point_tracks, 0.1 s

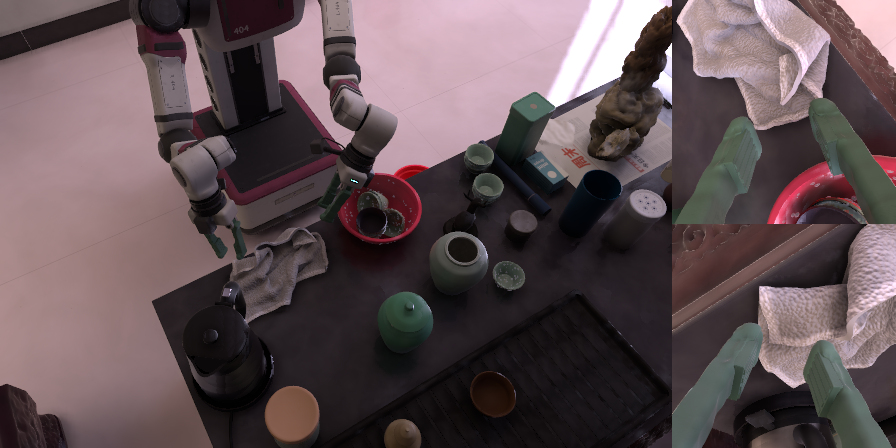R -222 55 1094, 21 75 63, 94 3 -35, 30. L -18 -33 1102, -47 74 48, -12 -59 79, 35. Camera 1021, 0 -54 -84
0: (209.1, 205.0, 1.019)
1: (219.3, 248.5, 1.103)
2: (240.0, 249.7, 1.085)
10: (353.9, 162.4, 1.044)
11: (325.1, 200.4, 1.124)
12: (327.8, 215.1, 1.080)

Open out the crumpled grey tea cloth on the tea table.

0: (209.0, 204.9, 1.019)
1: (219.2, 248.4, 1.103)
2: (240.0, 249.6, 1.085)
10: (351.6, 166.2, 1.048)
11: (323.1, 204.3, 1.125)
12: (324.4, 216.4, 1.089)
